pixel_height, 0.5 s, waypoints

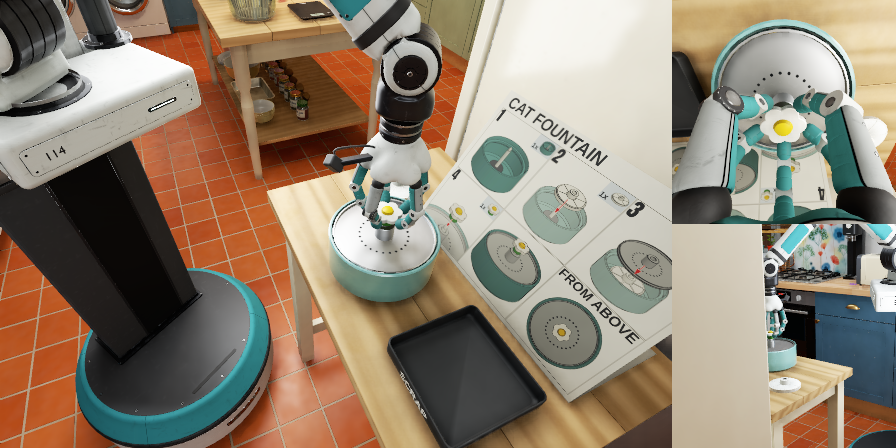R 94 437 463, 0 100 0, 58 0 81, 47, tips 0 -32 147, 29 -9 147, 18 25 147, -19 26 147, -31 -10 147. Base. Camera 573, 1 71 70, 100 -2 0

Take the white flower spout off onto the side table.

R387205145500500500480t500533482i462512472m476467473r524466472l541513472 B500500500
